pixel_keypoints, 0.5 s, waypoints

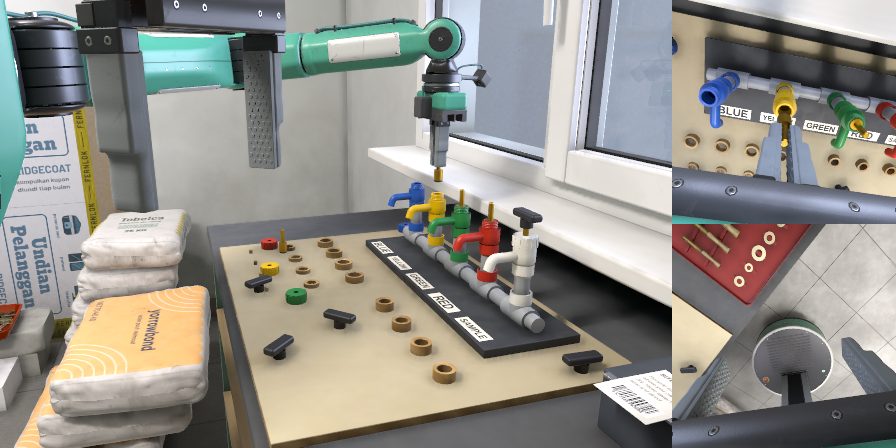R -73 -34 330, 1 96 28, -41 26 -87, 110. L 187 -118 1048, 1 96 28, 28 26 -92, 6. Base. Camera 403, -2 -96 -28

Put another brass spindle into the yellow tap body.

R356105501432386500292445500 L603311502603412505598410500 B500500500
